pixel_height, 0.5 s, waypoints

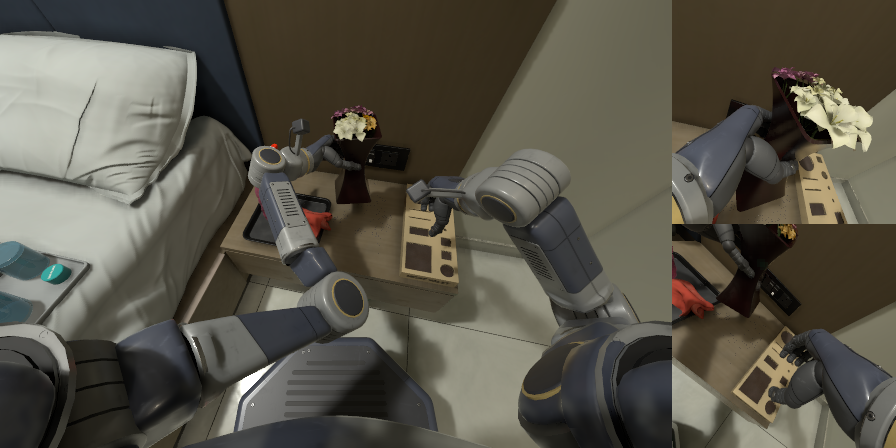R 199 413 307, 0 100 -1, 3 1 100, 50, tips 15 15 125, 21 79 126, 4 79 125, -12 80 122, -27 82 109. L 49 413 499, 91 42 3, 3 1 -100, 45, tips 15 -19 124, 20 -79 126, 4 -79 125, -12 -79 121, -28 -79 110. Base. Head 0 54. Camera 652, 0 82 58, 100 0 0

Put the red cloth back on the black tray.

R457187340500497500499t500500500i500500499m500500500l500500500 L379182156500500500485t504455481i500527493m500513497r500506499l500502500 B500500500
